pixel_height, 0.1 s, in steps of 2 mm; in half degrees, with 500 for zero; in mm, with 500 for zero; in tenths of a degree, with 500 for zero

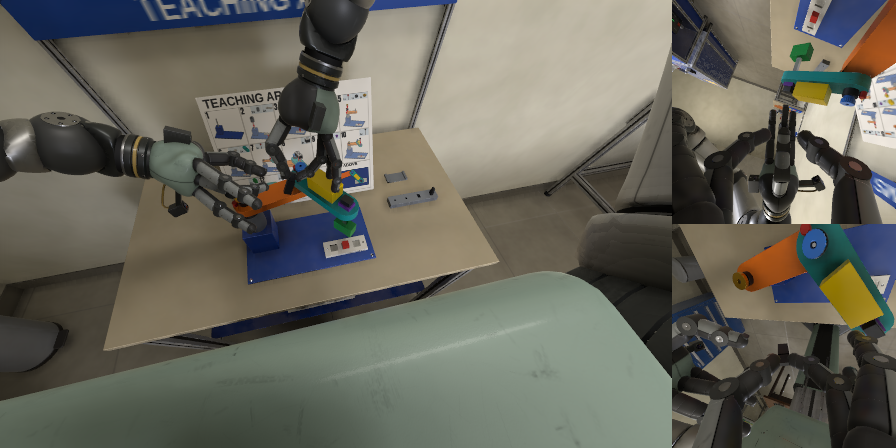R -74 315 292, -33 89 -33, 91 39 13, 7, tips 0 -13 145, 23 78 145, 0 11 146, -23 77 145. L -134 312 275, 89 43 14, -27 26 93, 30, tips 0 25 145, 23 -103 129, 0 -23 146, -23 -103 129. Base. Camera 1488, 0 86 51, 100 0 0

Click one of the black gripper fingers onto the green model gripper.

R293171586500500500493t500510496i500500500m500483492r500500500 L260178587500500500499t500501500i500501501m500500500r500501501 B500500500
